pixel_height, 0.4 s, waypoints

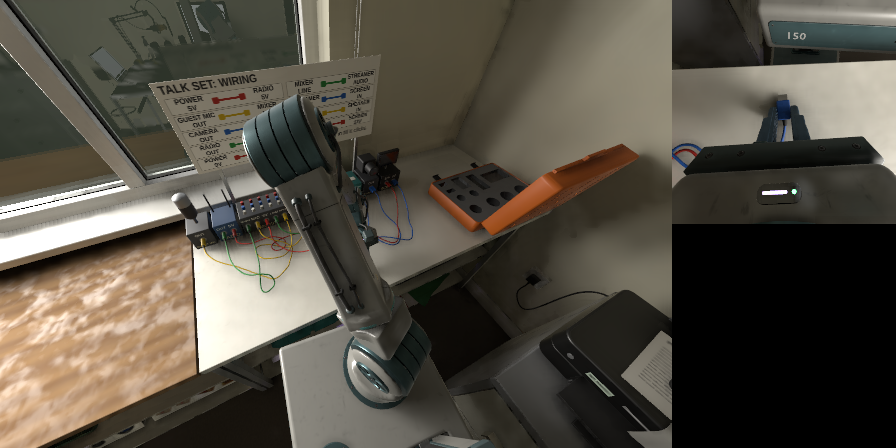R 90 624 363, 23 86 -45, -89 0 -47, 18. Base. Camera 639, 0 75 66, 100 0 0

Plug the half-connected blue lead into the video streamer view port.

R364265023500500500482 B500500500
